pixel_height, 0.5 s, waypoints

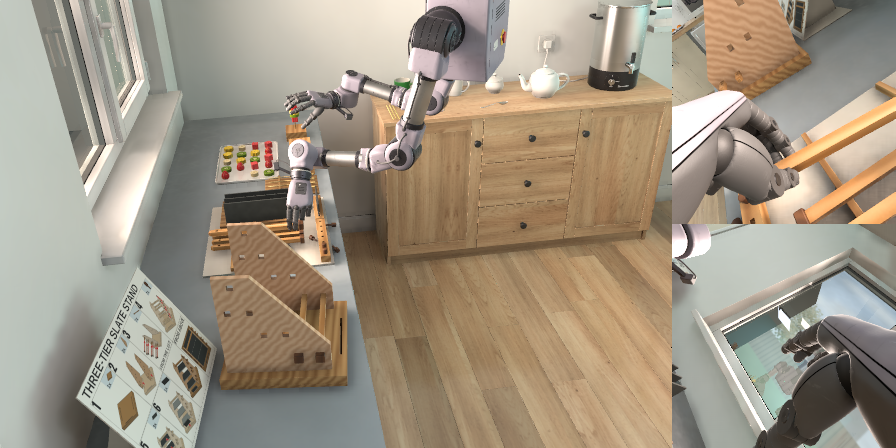R -182 798 2146, -82 51 -26, -28 -76 -59, 96, tips 15 -12 123, 26 105 124, 5 106 125, -16 106 122, -40 102 103. L -191 980 1713, -14 99 0, 0 0 100, 8, tips 15 -37 124, 22 -60 125, 5 -60 125, -12 -43 55, -28 -40 51. Base. Camera 1083, -3 50 87, 100 6 0

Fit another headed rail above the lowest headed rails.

R297117284t500500500i500500500r500500500 L294197177493567499492t505467483i499518492m500518491r500501501l500500500 B500500500
